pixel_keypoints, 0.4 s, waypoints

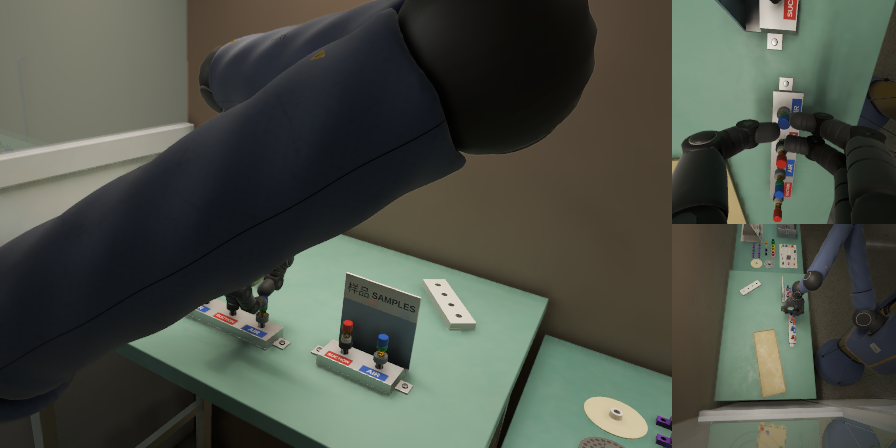R -123 120 844, -9 92 38, -49 29 -82, 7, tips 0 -16 158, 15 15 160, -15 11 159. Base. Camera 501, 9 -92 -37

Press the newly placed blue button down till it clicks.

R423471502429569511412585493t500491500i500508500m500512500 B500500500
